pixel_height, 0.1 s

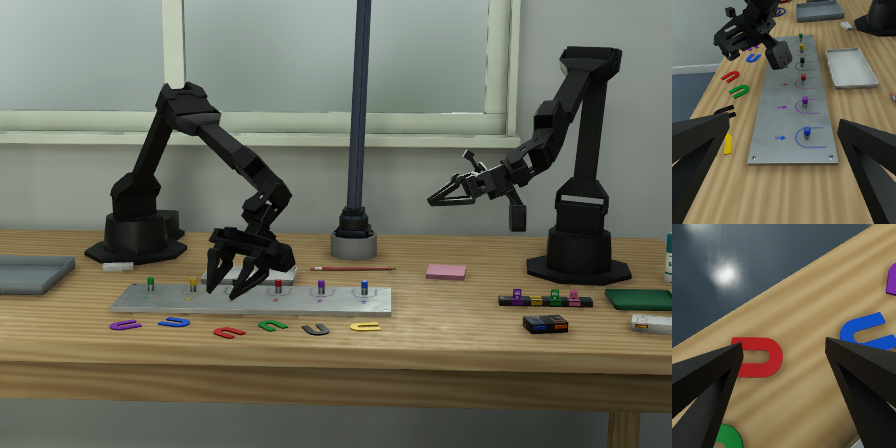R -189 497 1650, -42 73 -53, -80 -2 61, 50. L 179 371 1781, -91 42 -3, 4 15 99, 66. Camera 562, 0 23 97, 100 0 0

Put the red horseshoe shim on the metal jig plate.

R225295057502505500500 L435201191500500500500
